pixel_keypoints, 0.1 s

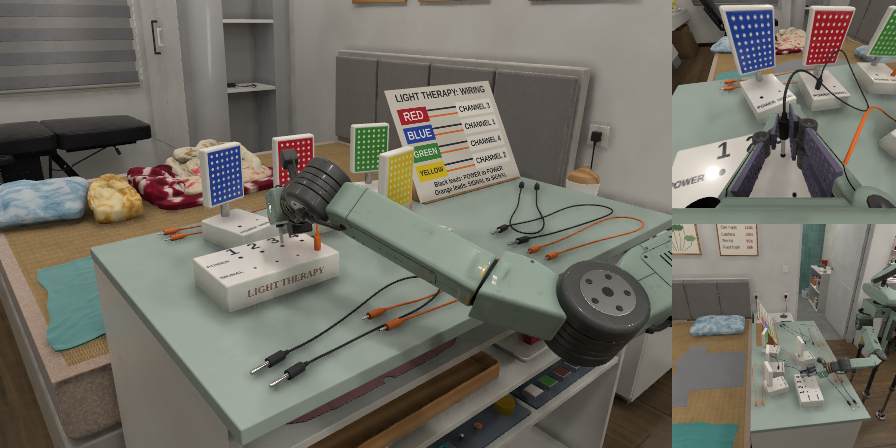R -100 -19 941, -31 10 94, 93 -15 33, 12. Base. Camera 1272, 1 -93 -36

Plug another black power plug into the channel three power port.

R459474503437488505449487500 B500500500
